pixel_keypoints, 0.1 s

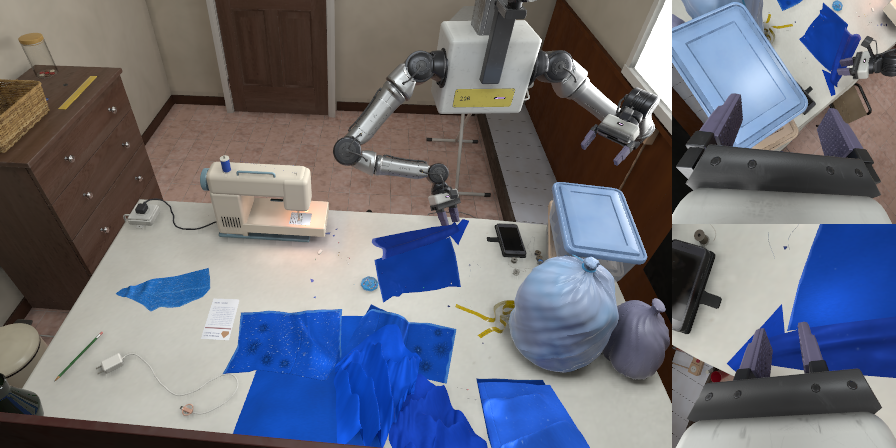R 407 -13 1636, 28 96 7, -91 29 -29, 35. L 798 -217 1376, -58 80 15, -60 -54 59, 94. Base. Camera 1186, -1 -73 -69

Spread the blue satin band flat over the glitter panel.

R604445513619490513608496513 L789341500 B500500500
